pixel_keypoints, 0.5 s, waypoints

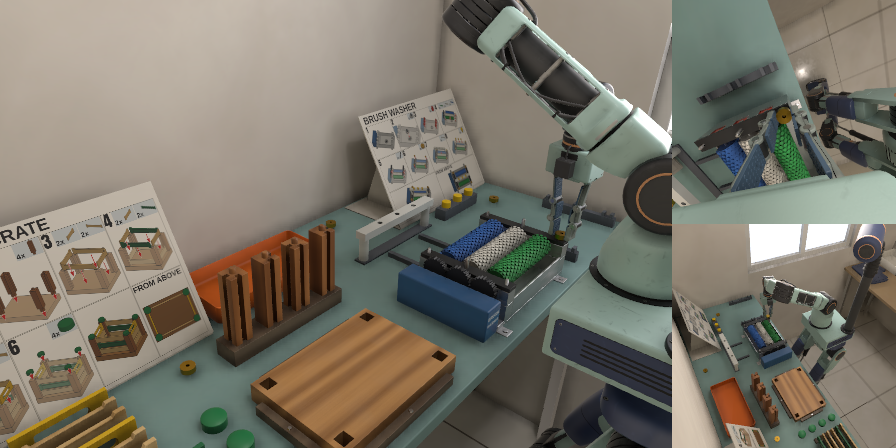R 483 7 1190, 2 89 46, 63 35 -69, 24. Base. Camera 654, 0 -89 -45

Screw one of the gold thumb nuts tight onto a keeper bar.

R734426500712496504737511496 B500500500
